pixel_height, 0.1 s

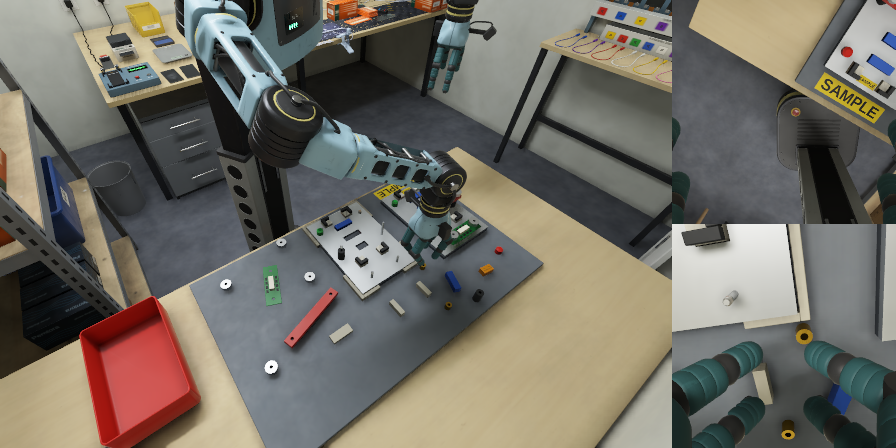R 198 626 468, 2 100 -7, 89 2 45, 22, tips 18 -19 131, 19 19 131, -19 20 131, -19 -20 131. L 283 401 879, 0 100 0, -42 0 -91, 112, tips 19 66 131, 19 -66 131, -19 -66 131, -19 66 131. Base. Camera 716, -1 75 66, 100 1 0

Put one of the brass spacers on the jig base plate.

R431261062499484498499t500500500i500500500m500500500r500500500 L444075315
